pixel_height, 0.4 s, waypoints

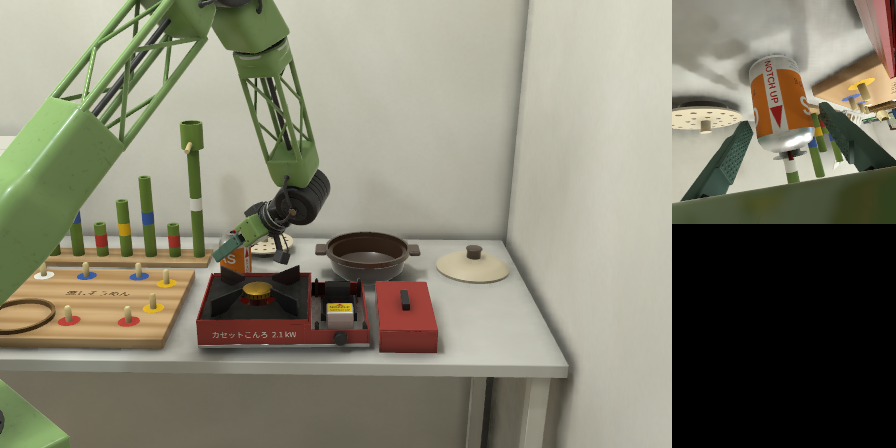R -211 596 1434, -62 64 45, -59 0 -81, 90. Base. Camera 668, 0 35 94, 100 -1 0

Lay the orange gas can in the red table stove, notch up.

R233248070500500500500 B500500500
